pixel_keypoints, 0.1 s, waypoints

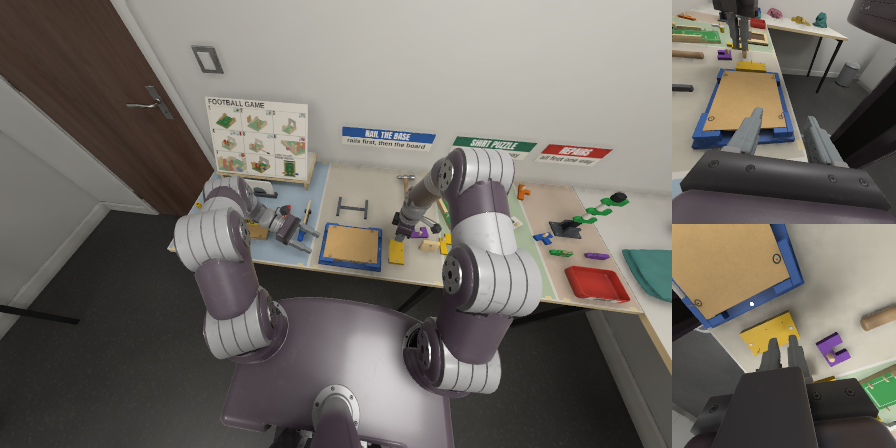R 237 45 829, -1 54 84, 38 -78 50, 15. L -84 66 800, 87 48 11, -37 78 -50, 58. Base. Camera 801, 0 -54 -84

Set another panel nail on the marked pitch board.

R572496533562527530565516529 L446502500471540500480513500 B500500500
